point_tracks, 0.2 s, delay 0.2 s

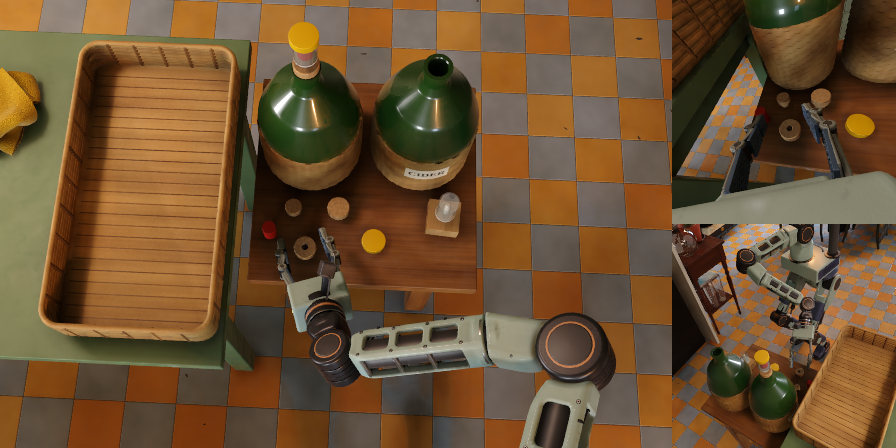R -57 37 1405, -21 -59 78, 97 -25 7, 64. Camera 1432, 0 -30 -96
0: (315.7, 287.8, 1.312)
1: (280.2, 249.6, 1.402)
2: (325.8, 238.0, 1.408)

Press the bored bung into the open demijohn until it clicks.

0: (316.5, 288.3, 1.315)
1: (280.9, 250.4, 1.405)
2: (326.3, 238.6, 1.412)
